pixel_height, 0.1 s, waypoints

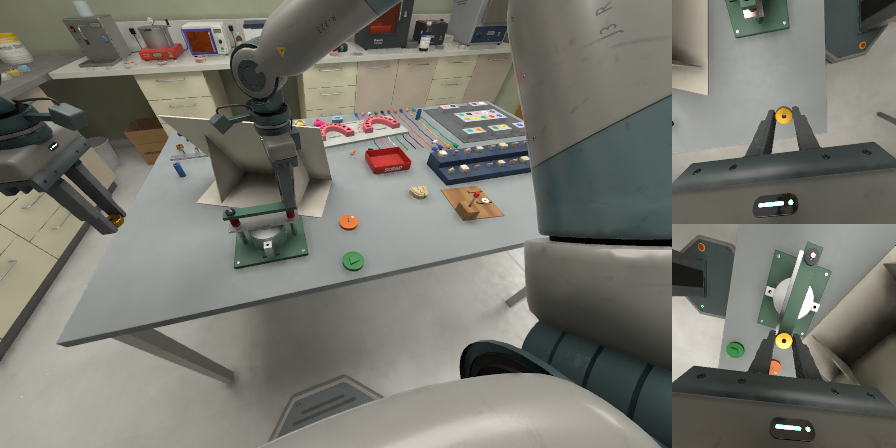R -116 353 406, -1 100 0, -39 0 92, 31. L -437 319 298, 0 100 0, 22 0 -98, 31. Camera 502, 0 74 67, 100 0 0

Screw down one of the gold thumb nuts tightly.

R286196149500462500510 L110219184500500500492
